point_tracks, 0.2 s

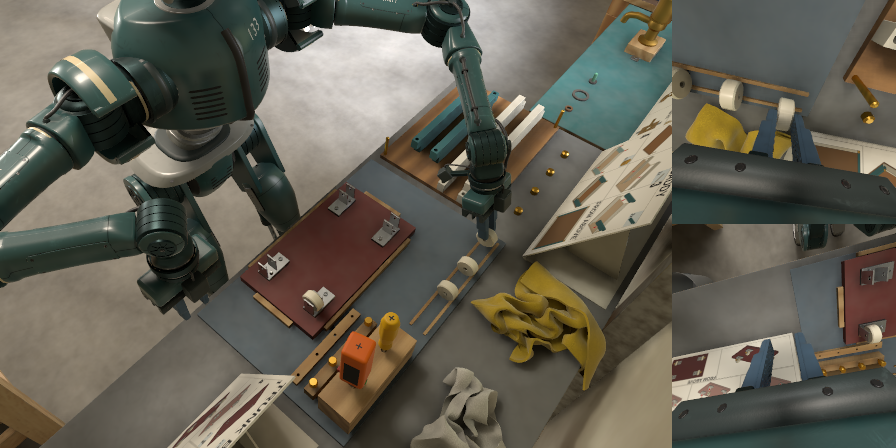R -230 128 845, -3 59 80, 65 -60 47, 28. L 316 11 1101, 20 72 66, 65 -60 46, 19. Base. Camera 963, 2 -59 -81
0: (175.9, 263.2, 0.749)
1: (180.3, 313.1, 0.834)
2: (203.4, 293.0, 0.856)
10: (485.8, 184.2, 1.021)
11: (490.8, 222.7, 1.110)
12: (481.2, 234.0, 1.092)
base: (0.000, 0.000, 0.000)

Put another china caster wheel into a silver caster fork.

0: (175.7, 263.0, 0.749)
1: (180.1, 312.9, 0.834)
2: (203.2, 292.9, 0.856)
10: (472.1, 167.2, 0.996)
11: (477.5, 208.3, 1.085)
12: (468.5, 218.4, 1.069)
